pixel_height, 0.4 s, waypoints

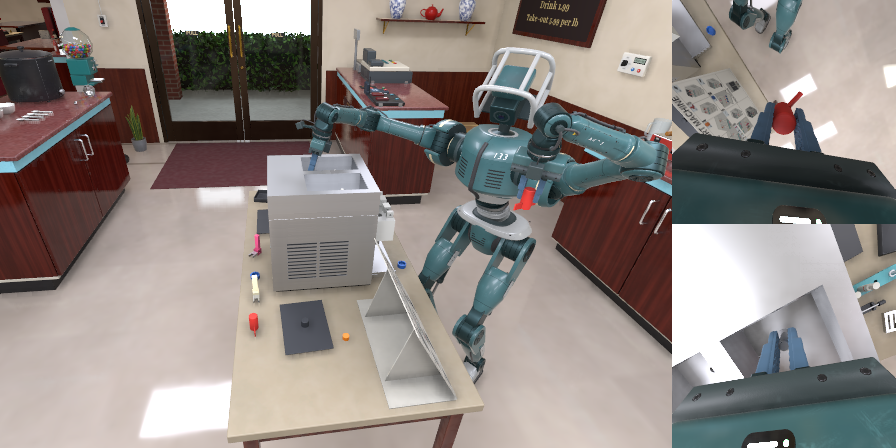R -70 563 1330, -26 97 3, 11 -1 99, 13. L 509 432 883, 12 98 18, 83 0 -55, 27. Base. Camera 944, 2 52 86, 100 -3 0

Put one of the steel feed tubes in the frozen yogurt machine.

R311169371500498500487 L527194512499500499473 B500499499
